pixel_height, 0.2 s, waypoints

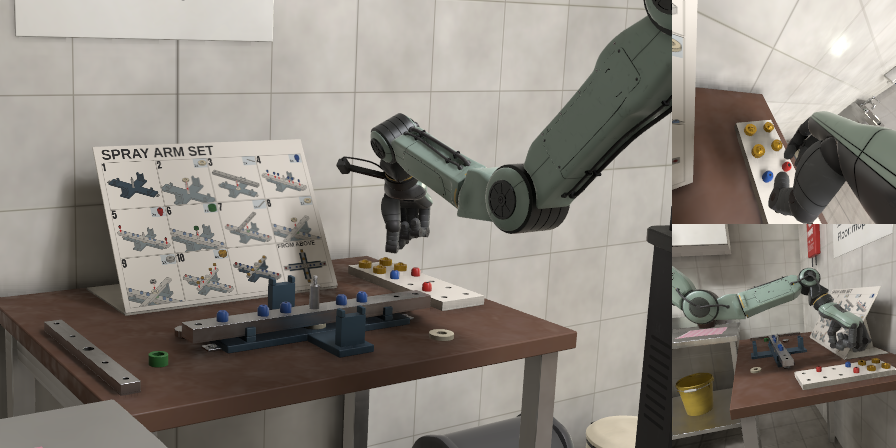R 132 419 1888, 0 100 0, 33 0 94, 13, tips 22 34 129, 23 79 131, 8 53 89, -13 48 79. Base. Camera 487, 1 19 98, 100 -3 0

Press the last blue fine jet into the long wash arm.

R396271030500500500501t500500500i500500500m500499500r500500500
